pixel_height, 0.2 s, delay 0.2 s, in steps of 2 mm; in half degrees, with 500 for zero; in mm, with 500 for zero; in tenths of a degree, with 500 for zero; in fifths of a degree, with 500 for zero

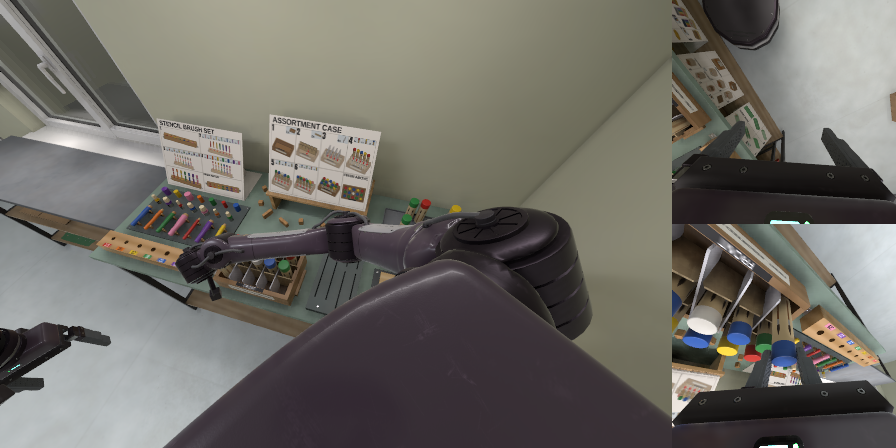R -375 658 335, -28 82 50, -87 1 -49, 35. L -554 565 48, 0 100 0, -76 0 -65, 110. Base. Head -41 54. Camera 1632, 0 81 58, 100 0 0

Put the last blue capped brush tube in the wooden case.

R221264465500500500496 L070360533 B500500500
